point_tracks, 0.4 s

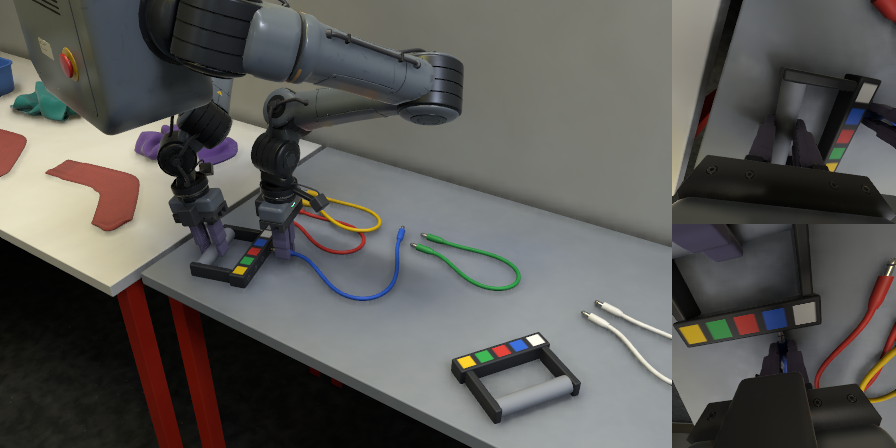R -99 50 1319, 4 83 55, 33 -53 78, 13. L -240 47 1335, 23 84 48, 92 -2 -40, 27. Base. Camera 1589, -4 -83 -55
0: (279.0, 196.0, 1.252)
1: (280.8, 253.4, 1.306)
2: (287.3, 244.0, 1.331)
10: (193.1, 194.3, 1.278)
11: (223.5, 246.7, 1.326)
12: (203.4, 247.0, 1.345)
base: (0.000, 0.000, 0.000)

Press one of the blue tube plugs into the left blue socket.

0: (271.6, 195.3, 1.257)
1: (274.8, 250.5, 1.316)
2: (278.8, 244.7, 1.332)
10: (193.0, 194.3, 1.278)
11: (217.7, 246.8, 1.331)
12: (209.2, 246.9, 1.339)
